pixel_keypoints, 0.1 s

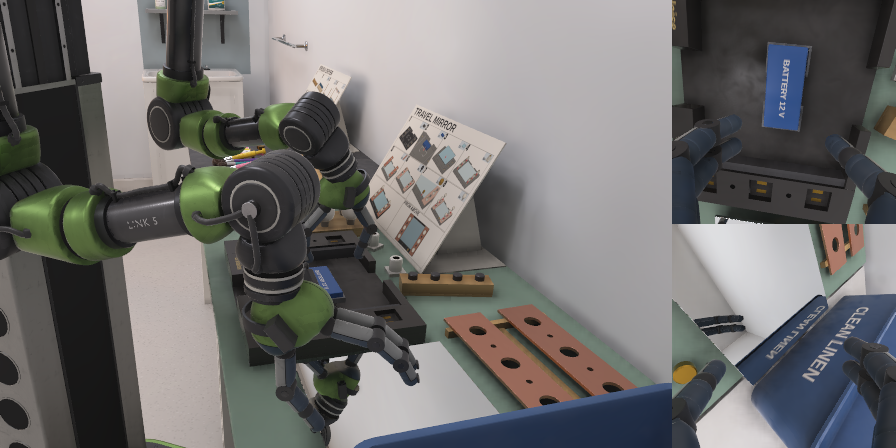R 24 180 595, 62 75 22, 78 -55 -31, 108, tips 0 -63 146, 12 62 147, -12 62 147. L -4 47 973, -14 90 42, 95 1 31, 76, tips 0 47 146, 12 -46 147, -12 -46 146. Base. Camera 505, 3 -93 -37

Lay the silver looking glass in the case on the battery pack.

R439641498473785508548699555t500511500i500489500m500489500 L535456439548558442490555435t500501500i500499500m500499500 B500500500
